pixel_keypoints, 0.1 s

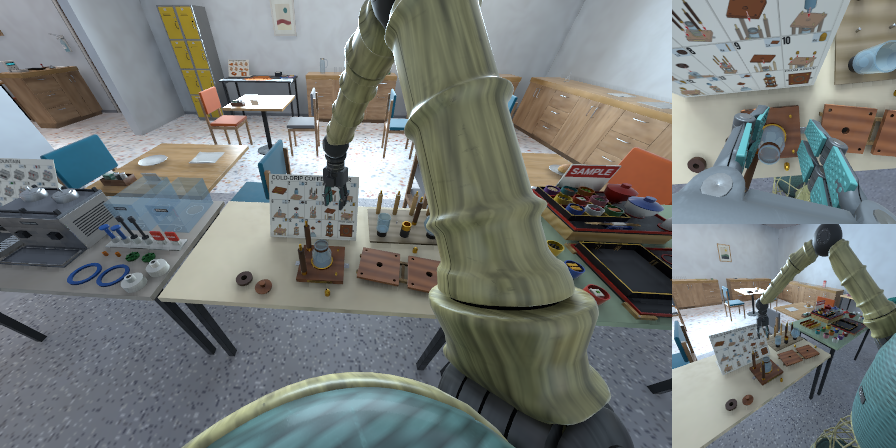R -2 -90 891, 0 75 66, 90 29 -33, 50. Base. Head -27 41. Camera 772, 0 -76 -66

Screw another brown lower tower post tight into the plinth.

R515419518506458511523461521
